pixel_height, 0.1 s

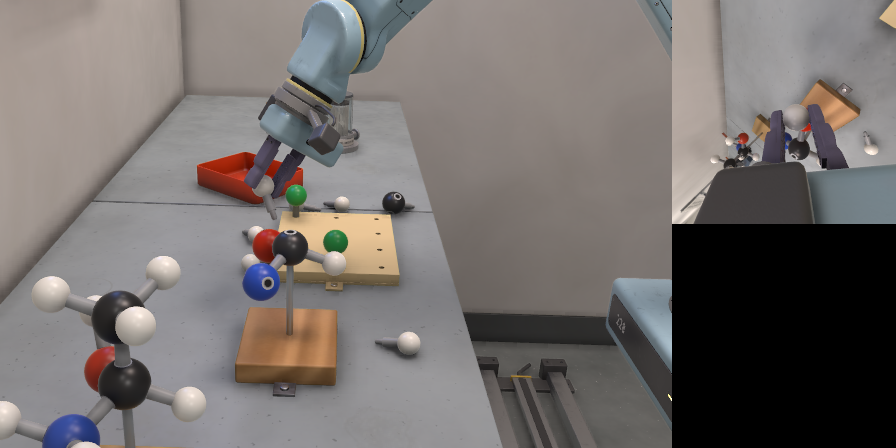R -84 292 864, -50 84 -20, 66 52 54, 24. Base. Camera 475, 1 37 93, 100 -3 0

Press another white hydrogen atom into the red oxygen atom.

R249178185497509503476 B500500500
